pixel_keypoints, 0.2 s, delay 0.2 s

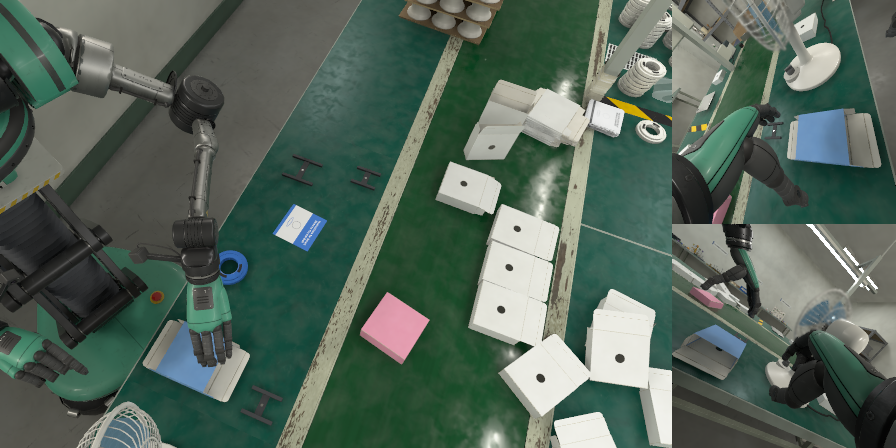R -489 267 869, 55 62 57, 75 -5 -66, 30, tips 15 16 124, 15 77 125, 6 44 74, -10 40 66, -21 39 59. L -253 203 914, -6 50 87, -14 -86 48, 96, tips 15 23 118, 21 -116 118, 4 -117 119, -13 -117 116, -28 -112 97. Base. Camera 1039, 6 -50 -86

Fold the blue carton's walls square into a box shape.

R201636545256681530263684533t500500500i499500500m500500500r500500500l500500500 L353633515371623514359707511t500499500i500499500m500500500r500500500l500499499 B500500500
